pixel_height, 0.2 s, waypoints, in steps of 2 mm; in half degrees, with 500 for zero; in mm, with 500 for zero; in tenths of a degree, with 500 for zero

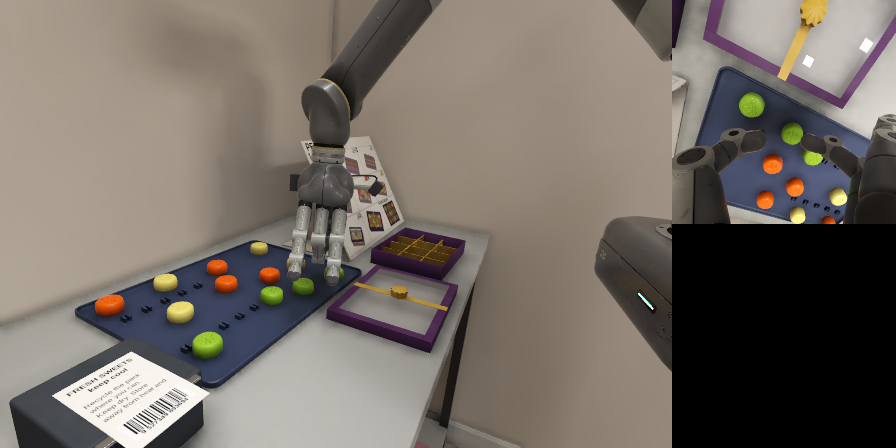R -11 263 659, -1 100 -4, -7 -4 -100, 41, tips 0 -34 158, 30 121 160, 0 31 160, -30 123 158. Base. Camera 1156, 2 29 96, 100 -6 0

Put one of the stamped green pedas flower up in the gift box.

R309261442501496499501t500500500i500503497m500501500r500502499 B500500500
